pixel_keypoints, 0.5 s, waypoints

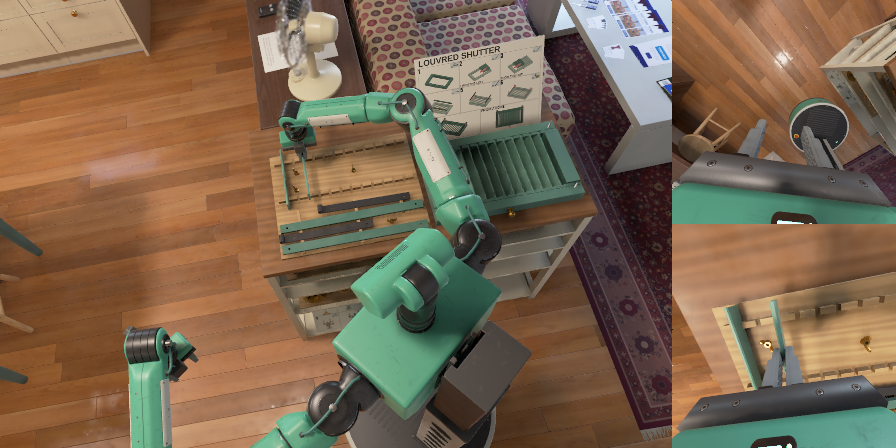R -111 -226 1730, 10 46 88, 98 -18 -1, 6. L -370 348 1258, 10 46 88, 68 -68 28, 52. Base. Camera 1504, -10 -46 -88

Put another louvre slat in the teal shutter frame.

R497352473495388474500387475 L329695500 B500500500
